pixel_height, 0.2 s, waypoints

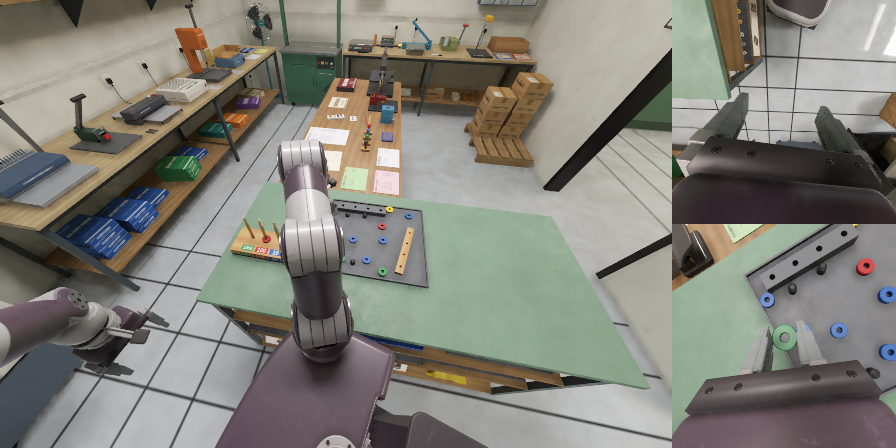R -24 667 628, 29 82 49, 86 0 -51, 35. L -452 590 119, 0 100 0, -32 0 -95, 94. Base. Head -65 50. Camera 802, 0 77 64, 100 0 0

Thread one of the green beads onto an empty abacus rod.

R316207161499494500465 L143344212 B500500500
